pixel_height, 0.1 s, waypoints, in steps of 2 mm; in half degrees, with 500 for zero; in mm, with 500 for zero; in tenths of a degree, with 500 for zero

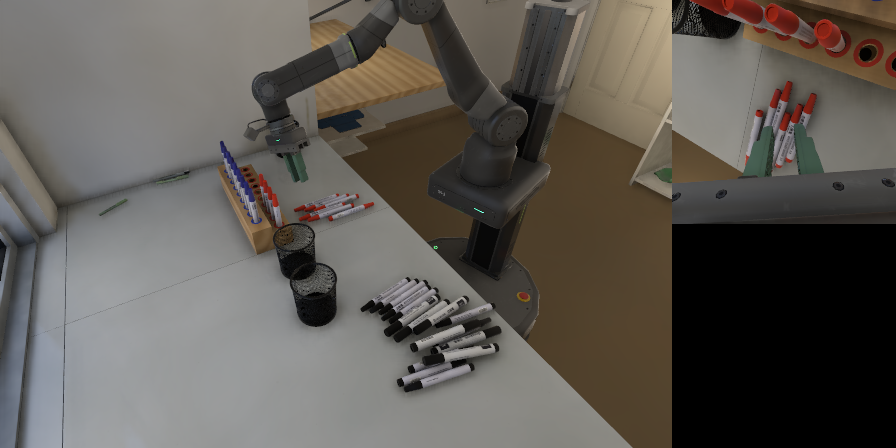R -118 576 858, 25 92 -29, -70 38 60, 20. Base. Camera 1503, -3 65 76, 100 4 0

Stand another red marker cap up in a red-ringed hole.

R302177462508504495500 B500500500
